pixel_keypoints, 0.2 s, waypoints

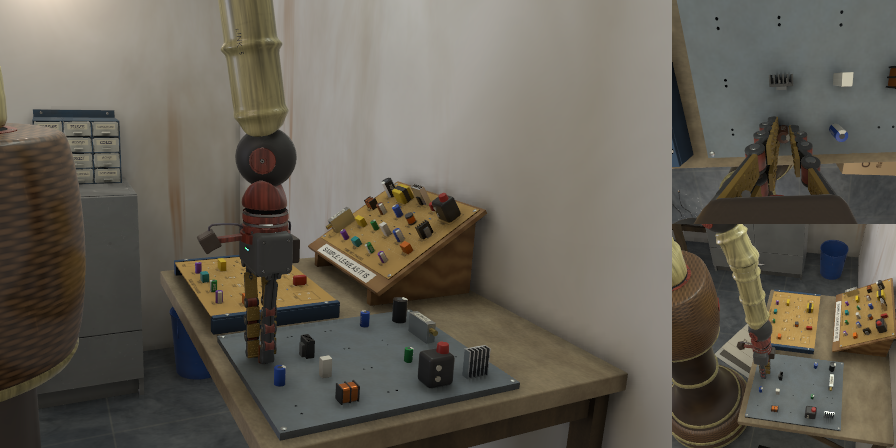R -105 179 910, -4 97 23, 42 22 -88, 13. Camera 412, 4 -97 -23

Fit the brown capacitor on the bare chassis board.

R429559499425670497432682502
